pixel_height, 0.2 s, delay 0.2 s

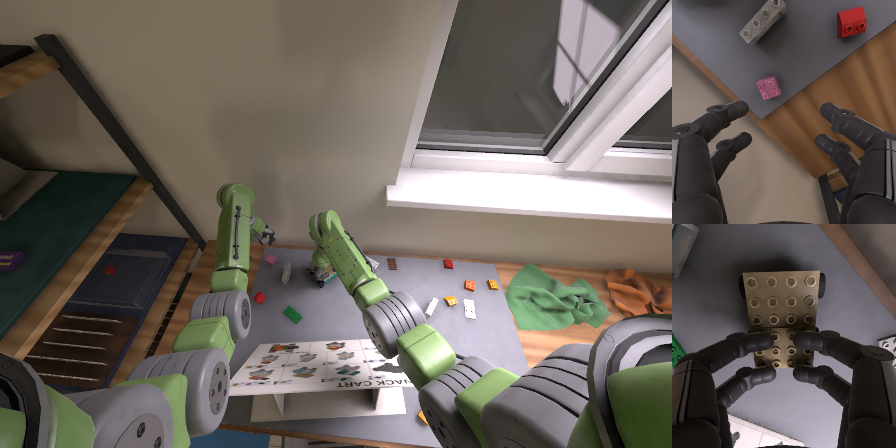R -28 799 417, 0 100 0, 79 0 61, 16, tips 18 -16 130, 18 16 131, -18 16 130, -18 -16 130. L -274 742 477, -3 100 3, -71 0 -71, 70, tips 19 43 145, 18 -43 145, -18 -43 145, -18 42 145. Base. Camera 875, 0 79 61, 100 0 0

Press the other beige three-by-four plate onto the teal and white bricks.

R327271065500500500501t500500500i500500500m500500500r500500500 L256246133500500500501t500500500i500500500m500501500r500500500 B500500500
